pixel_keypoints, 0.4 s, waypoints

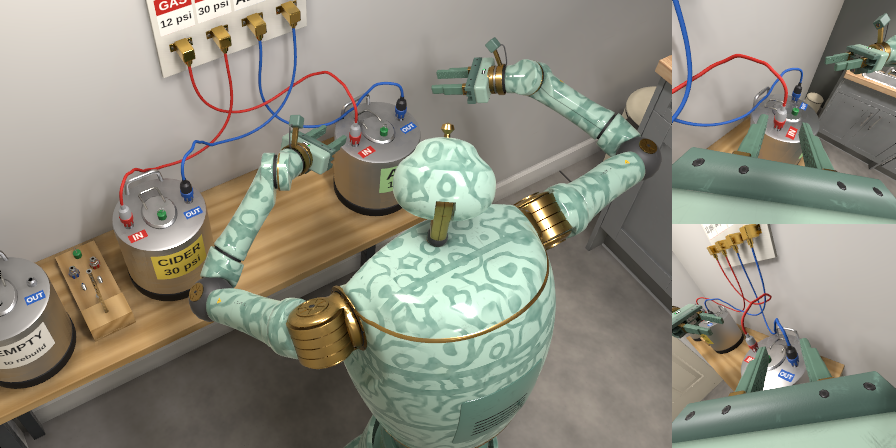R 241 -331 1820, -92 -4 40, 30 -74 60, 44. L -10 -197 1757, 54 -43 72, 82 46 -34, 44. Base. Camera 1591, 1 -61 -79

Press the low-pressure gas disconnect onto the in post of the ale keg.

done
